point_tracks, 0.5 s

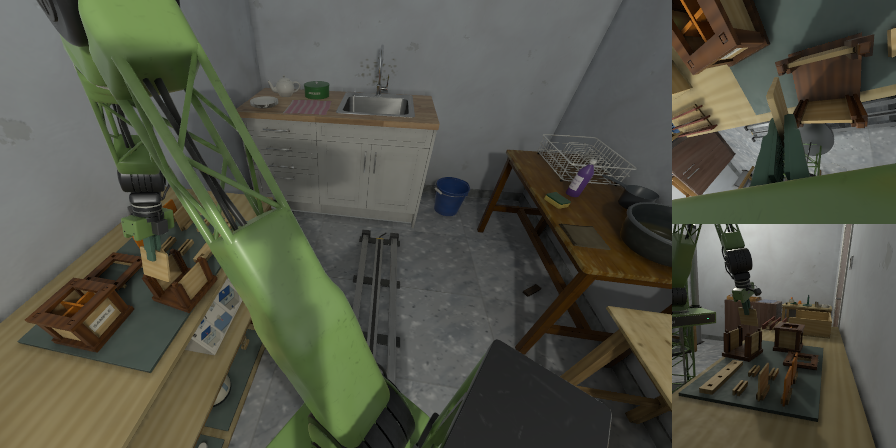R -501 102 773, -11 93 36, 31 -31 90, 5. Base. Camera 767, 0 -76 -64
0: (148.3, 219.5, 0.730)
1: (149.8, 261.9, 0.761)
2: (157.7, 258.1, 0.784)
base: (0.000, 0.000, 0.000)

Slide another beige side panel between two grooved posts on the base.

0: (150.0, 222.8, 0.737)
1: (152.4, 264.2, 0.772)
2: (158.7, 261.0, 0.790)
